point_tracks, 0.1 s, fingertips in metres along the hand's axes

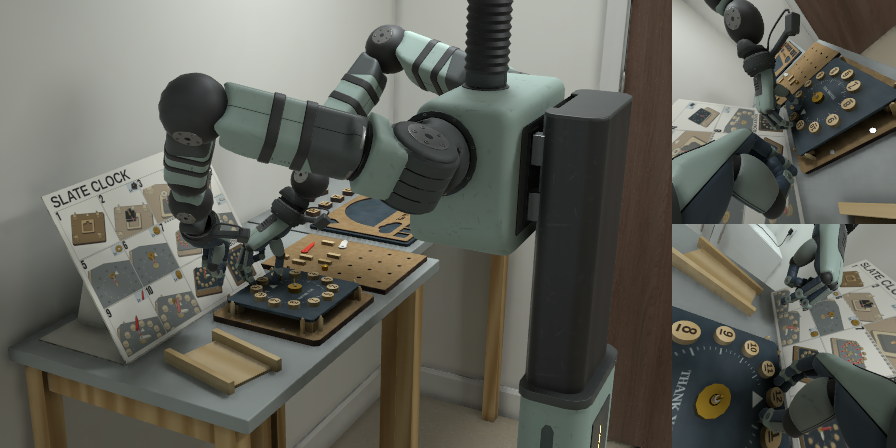R -135 99 1764, 0 94 34, -95 11 -30, 30, tips 13 17 105, 20 58 105, 6 60 105, -9 35 50. L -200 97 1635, -1 94 34, -15 34 -93, 0, tips 18 -37 67, 14 -41 104, 5 -36 62, -8 -34 55. Base. Camera 741, 0 -94 -34
0: (260.0, 215.6, 1.723)
1: (275.1, 275.2, 1.771)
2: (248.8, 278.7, 1.756)
3 thumb: (0.013, 0.017, 0.105)
4 index: (0.020, 0.058, 0.105)
5 middle: (0.006, 0.060, 0.105)
6 ring: (-0.009, 0.035, 0.050)
10: (215.3, 213.8, 1.594)
11: (216.3, 282.3, 1.626)
12: (219.3, 277.7, 1.644)
13 thumb: (0.018, -0.037, 0.067)
14 index: (0.014, -0.041, 0.104)
15 middle: (0.005, -0.036, 0.062)
16 ring: (-0.008, -0.034, 0.055)
base: (0.000, 0.000, 0.000)

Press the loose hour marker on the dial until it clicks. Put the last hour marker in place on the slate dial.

0: (259.4, 210.5, 1.720)
1: (274.5, 270.5, 1.768)
2: (248.2, 273.9, 1.753)
3 thumb: (0.013, 0.018, 0.105)
4 index: (0.020, 0.059, 0.105)
5 middle: (0.006, 0.062, 0.106)
10: (215.1, 213.8, 1.594)
11: (216.1, 282.3, 1.626)
12: (219.1, 277.7, 1.644)
16 ring: (-0.008, -0.034, 0.056)
